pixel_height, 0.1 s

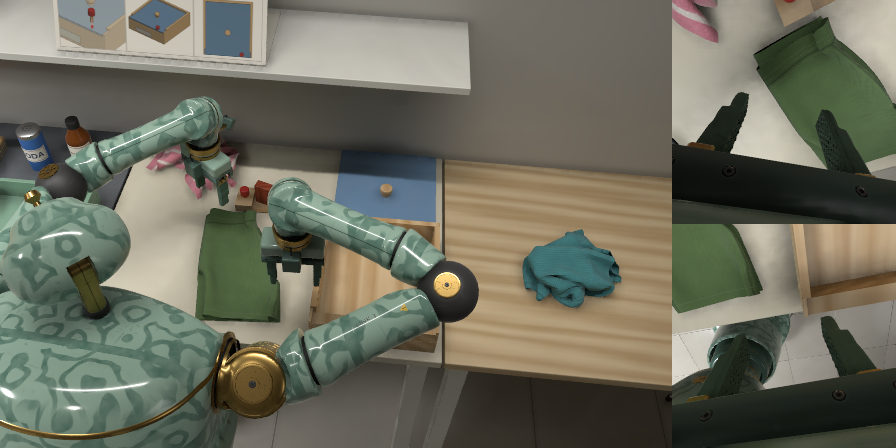R -61 1031 735, 0 100 1, 100 0 -6, 70. L -254 1079 999, -1 100 0, 73 1 -68, 67. Base. Camera 1213, 1 77 64, 100 -2 0

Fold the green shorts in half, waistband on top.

R301278183500501499500 L212190126500517501500
